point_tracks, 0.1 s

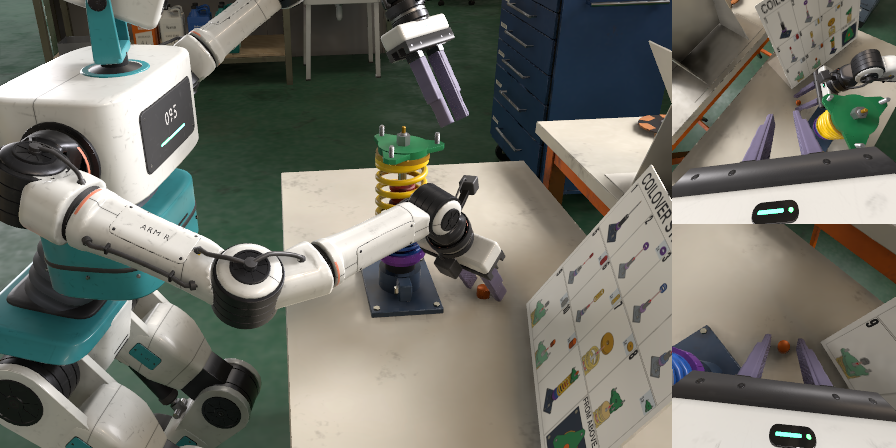R 253 106 1195, 44 49 75, 72 32 -62, 48. L 196 -184 1181, 42 91 6, -67 35 -65, 35. Base. Camera 670, -2 -89 -46
0: (462.1, 252.8, 1.104)
1: (466.8, 277.7, 1.216)
2: (500.5, 292.4, 1.174)
10: (422.3, 48.6, 1.174)
11: (442.2, 118.2, 1.163)
12: (460.5, 110.1, 1.199)
base: (0.000, 0.000, 0.000)

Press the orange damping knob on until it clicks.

0: (462.1, 252.2, 1.104)
1: (475.4, 280.9, 1.205)
2: (491.6, 288.0, 1.184)
10: (422.3, 48.5, 1.175)
11: (442.2, 118.2, 1.163)
12: (460.5, 110.1, 1.199)
